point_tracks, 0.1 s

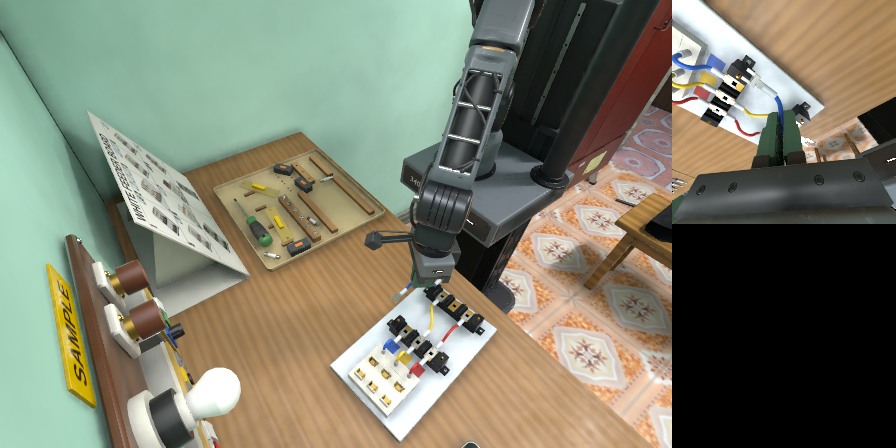R 163 103 704, -1 69 72, -6 -72 69, 5. Base. Camera 1484, 0 -70 -72
0: (433.8, 234.9, 0.618)
1: (422.8, 283.0, 0.696)
2: (419.9, 272.3, 0.713)
base: (0.000, 0.000, 0.000)

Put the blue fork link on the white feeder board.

0: (447.3, 251.5, 0.598)
1: (434.7, 299.3, 0.676)
2: (431.5, 288.2, 0.692)
